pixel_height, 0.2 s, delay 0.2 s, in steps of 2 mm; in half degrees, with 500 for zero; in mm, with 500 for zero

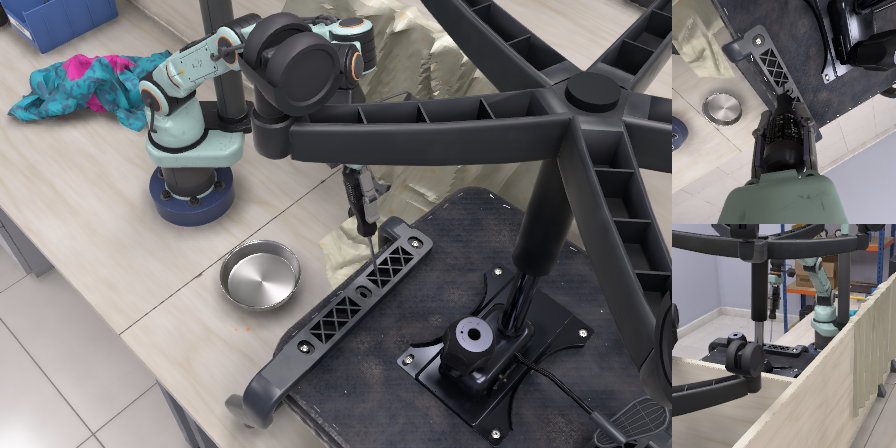R 36 679 559, 17 97 -19, 52 -25 -82, 29. Camera 1828, 0 79 61, 100 0 0

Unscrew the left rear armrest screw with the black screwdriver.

R400170574522594481491
